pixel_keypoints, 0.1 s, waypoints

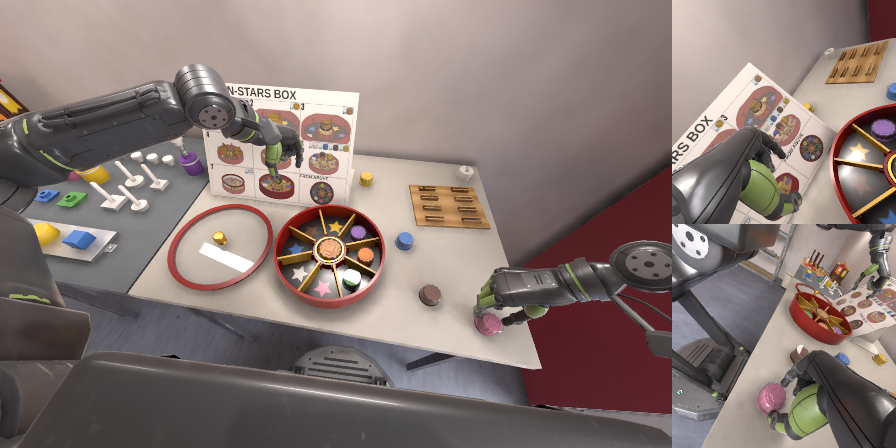R 315 186 450, -6 72 69, -96 -23 16, 23, tips 15 20 125, 15 72 126, 7 44 74, -10 40 66, -21 39 59. L -111 -125 523, 1 60 80, -58 66 -48, 33, tips 15 -14 124, 15 -80 125, 6 -43 74, -10 -41 66, -22 -39 60. Base. Camera 504, 0 -60 -80

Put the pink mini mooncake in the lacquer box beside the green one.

R694588503662639503647633497t500503499i501496499m500500498r500500498l500500497 L441345500444428500459410500t500500500i500500500m500500500r499500499l500500500 B499500500
